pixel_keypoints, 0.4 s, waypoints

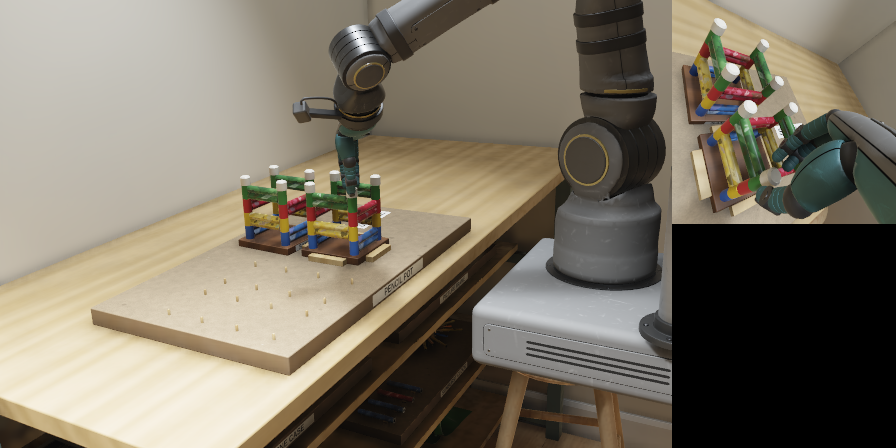R 20 -57 1103, 5 95 30, -5 -30 95, 27, tips 13 20 104, 18 59 106, 3 59 105. Base. Camera 1230, -5 -95 -31

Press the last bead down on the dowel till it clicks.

R509322501514452499512439503t500500500i500500500m500500500
